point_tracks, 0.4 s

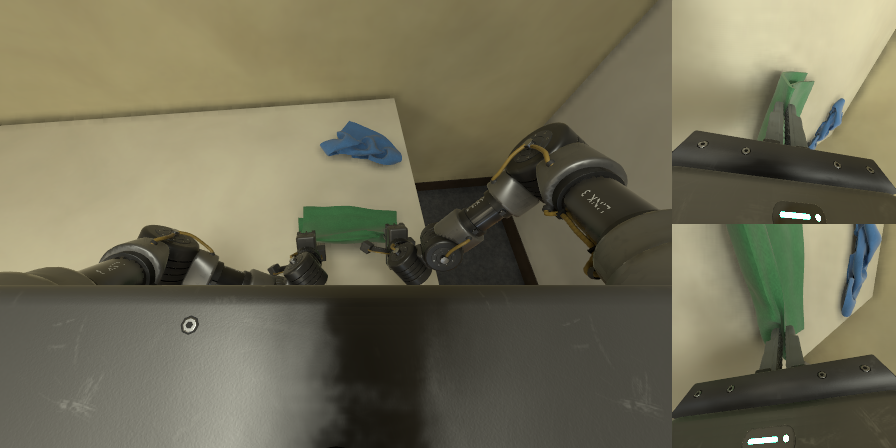R 149 29 828, -6 -29 96, -7 -96 -29, 7. L -76 50 820, -5 -29 96, -7 -95 -29, 4. Base. Head 0 66. Camera 995, 0 -41 -91
0: (397.8, 248.7, 0.713)
1: (386.7, 237.6, 0.832)
2: (386.6, 228.9, 0.824)
10: (306.7, 257.2, 0.706)
11: (308.1, 236.4, 0.817)
12: (308.9, 244.4, 0.824)
base: (0.000, 0.000, 0.000)
head: (0.000, 1.151)

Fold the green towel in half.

0: (398.2, 264.1, 0.721)
1: (387.5, 249.1, 0.838)
2: (387.5, 240.4, 0.829)
10: (307.9, 272.4, 0.712)
11: (309.0, 248.1, 0.821)
12: (309.7, 255.0, 0.829)
head: (0.001, 1.150)
